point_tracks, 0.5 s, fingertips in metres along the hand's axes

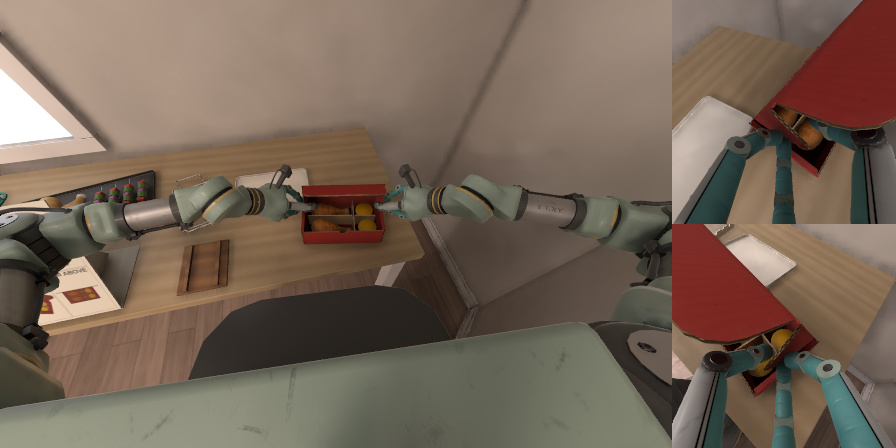R 135 -57 641, -56 -4 83, 81 -24 54, 12, tips 0 -23 146, 4 7 146, -10 6 148. L -93 -57 642, 56 -5 83, 81 23 -53, 25, tips 0 41 147, 3 -9 146, -10 -6 147. Base. Head -8 56. Camera 628, 0 -56 -83
0: (422.1, 200.5, 0.542)
1: (380.1, 203.4, 0.633)
2: (388.1, 201.1, 0.650)
3 thumb: (0.000, -0.023, 0.146)
4 index: (0.004, 0.007, 0.146)
5 middle: (-0.010, 0.006, 0.148)
10: (266.1, 201.0, 0.542)
11: (307.4, 203.7, 0.630)
12: (295.2, 200.7, 0.654)
13 thumb: (0.000, 0.041, 0.147)
14 index: (0.003, -0.009, 0.146)
15 middle: (-0.010, -0.006, 0.147)
base: (0.000, 0.000, 0.000)
head: (-0.131, 0.974)

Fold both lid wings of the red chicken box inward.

0: (422.1, 200.6, 0.542)
1: (378.9, 203.8, 0.630)
2: (389.2, 200.9, 0.652)
3 thumb: (0.000, -0.039, 0.146)
4 index: (0.002, 0.006, 0.145)
5 middle: (-0.007, 0.005, 0.147)
10: (266.4, 201.1, 0.543)
11: (307.2, 203.7, 0.631)
12: (295.8, 200.9, 0.654)
14 index: (0.002, -0.007, 0.145)
15 middle: (-0.007, -0.006, 0.147)
head: (-0.129, 0.973)
